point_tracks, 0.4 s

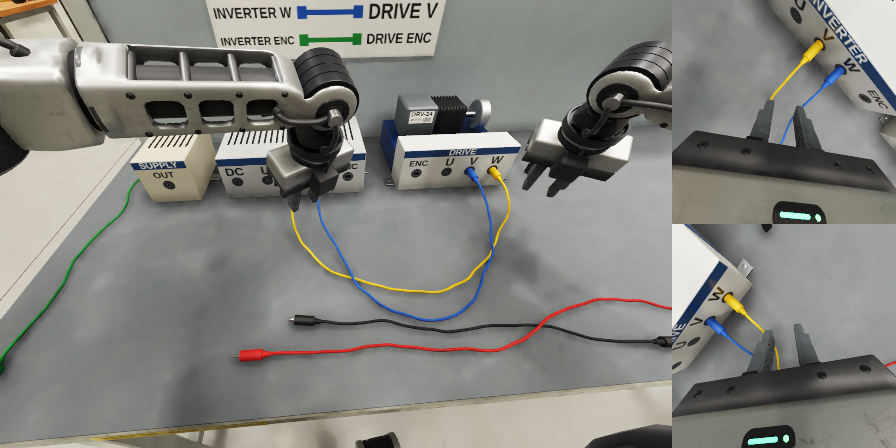R 365 -68 490, 17 43 89, 87 36 -34, 28. L -55 -42 465, -20 45 87, 81 -43 41, 28. Base. Head -11 46. Camera 387, 0 -70 -72
0: (582.1, 137.1, 0.384)
1: (525.1, 180.6, 0.498)
2: (555.6, 189.1, 0.482)
10: (311.7, 149.2, 0.361)
11: (314.6, 192.5, 0.475)
12: (290.1, 203.6, 0.455)
base: (0.000, 0.000, 0.000)
head: (-0.191, 0.802)

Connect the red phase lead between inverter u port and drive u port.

0: (646.3, 156.8, 0.353)
1: (579.1, 199.5, 0.466)
2: (613.2, 214.3, 0.441)
10: (303.8, 175.1, 0.326)
11: (300.4, 216.9, 0.437)
12: (278.5, 235.1, 0.410)
